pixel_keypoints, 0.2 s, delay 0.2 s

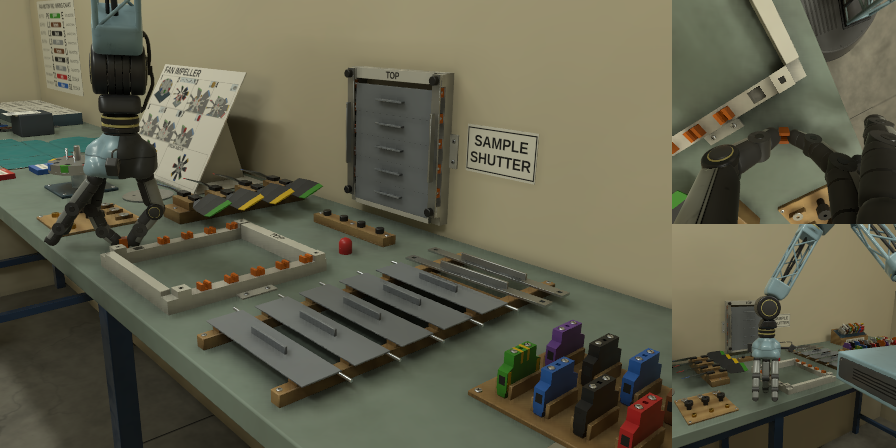R -363 18 1147, -6 96 28, -99 -3 -11, 8, tips 0 -17 175, 30 109 169, 0 15 178, -30 107 170. Camera 1225, 0 -96 -29

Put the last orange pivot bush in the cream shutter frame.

R286374482294479482282479484t500511496i500495503m500483493r500488506
